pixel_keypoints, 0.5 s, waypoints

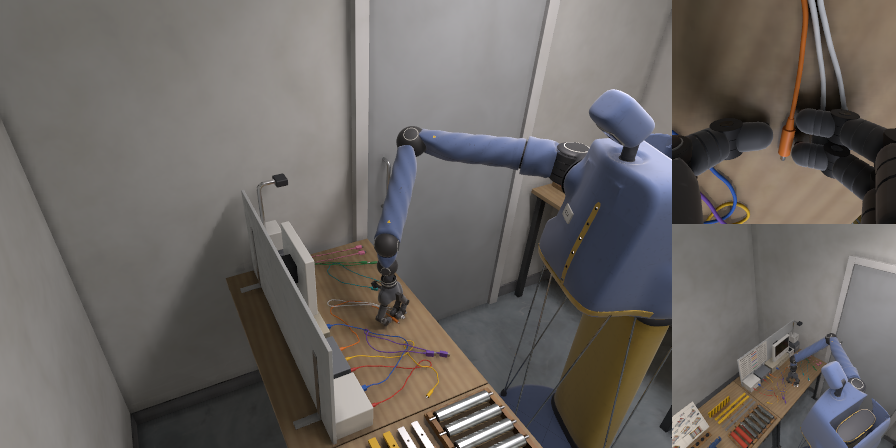R 222 373 1906, 13 84 53, 71 -45 54, 17, tips 0 -21 158, 15 19 160, -15 18 158. Base. Camera 1389, -3 -83 -56

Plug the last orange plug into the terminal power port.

R553606501551647499559636503t500500500m500504505 B500500500
